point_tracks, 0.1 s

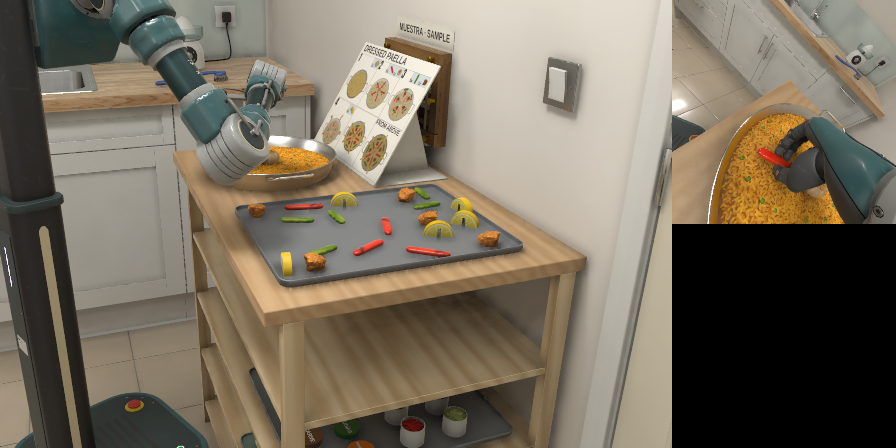R -220 -150 1605, -1 93 36, -56 -31 77, 12, tips 15 34 124, 23 60 125, 6 61 125, -10 42 59, -22 40 54. Base. Camera 519, 1 -92 -38
0: (237.7, 106.8, 1.562)
1: (242.9, 160.0, 1.593)
2: (236.6, 156.7, 1.617)
3: (0.015, 0.034, 0.124)
4: (0.023, 0.060, 0.125)
5: (0.006, 0.061, 0.125)
6: (-0.010, 0.042, 0.059)
7: (-0.022, 0.040, 0.054)
base: (0.000, 0.000, 0.000)

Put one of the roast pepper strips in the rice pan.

0: (238.4, 110.1, 1.563)
1: (242.2, 162.4, 1.600)
2: (238.3, 160.3, 1.615)
3: (0.016, 0.039, 0.123)
4: (0.023, 0.057, 0.124)
5: (0.006, 0.060, 0.124)
6: (-0.010, 0.041, 0.060)
7: (-0.021, 0.040, 0.054)
